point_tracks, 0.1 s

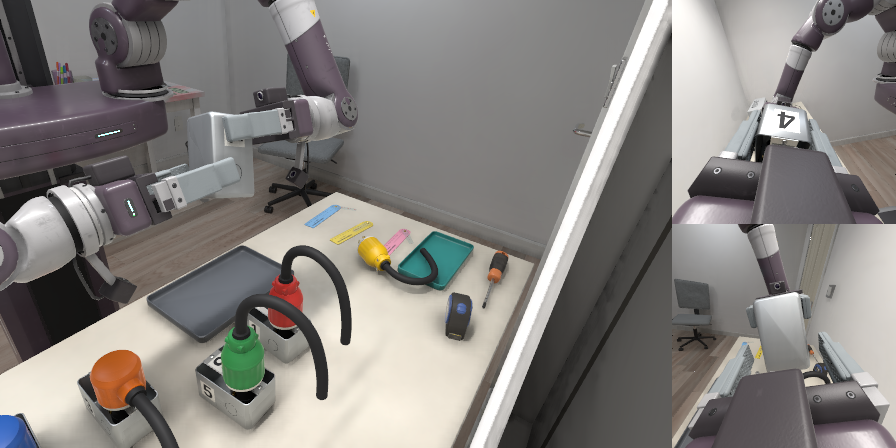R -161 -59 472, 62 -39 67, 74 3 -67, 94. L -146 -114 484, -64 29 -71, -75 -4 66, 64. Camera 512, 7 -87 -50
0: (98.8, 211.2, 0.391)
1: (179.0, 176.2, 0.510)
2: (228.0, 171.4, 0.434)
10: (287.2, 120.3, 0.569)
11: (198.8, 134.6, 0.512)
12: (236.6, 126.6, 0.456)

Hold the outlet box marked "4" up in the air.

0: (122.1, 202.3, 0.408)
1: (194.9, 170.5, 0.527)
2: (244.5, 165.1, 0.451)
10: (287.1, 120.0, 0.569)
11: (200.7, 133.7, 0.508)
12: (233.8, 126.5, 0.459)
